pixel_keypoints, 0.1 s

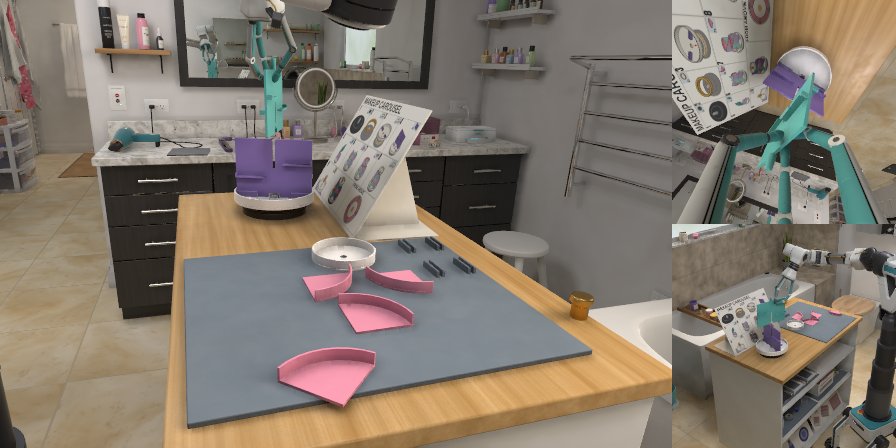R -142 -320 1045, 0 62 79, -100 -6 4, 5, tips 0 -6 200, 8 6 201, -8 7 201. Base. Camera 1219, 3 -95 -32

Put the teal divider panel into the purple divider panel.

R428204500441282500427281501t500519492i490485494m510485494 B500500500
